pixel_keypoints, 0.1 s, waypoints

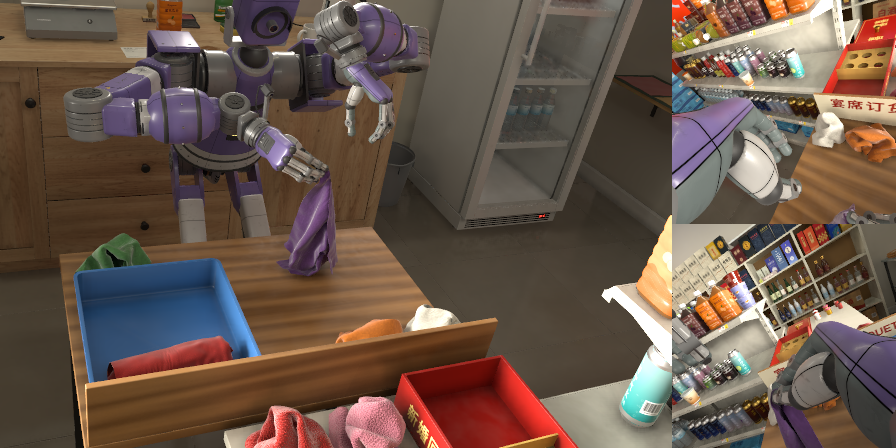R -31 -116 1428, 84 44 32, 12 41 -90, 0, tips 14 41 125, 20 51 126, 5 50 125, -12 47 122. L 55 -184 1404, -20 90 40, -93 -30 21, 30, tips 15 -24 124, 21 -69 125, 4 -69 125, -12 -70 122. Base. Camera 927, 16 -84 -52

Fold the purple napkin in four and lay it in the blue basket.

R433373500t503520492i499488496m500496498r500501500 L539277500514357501539369499t500500500i500500500m500500500r500500500 B500500500
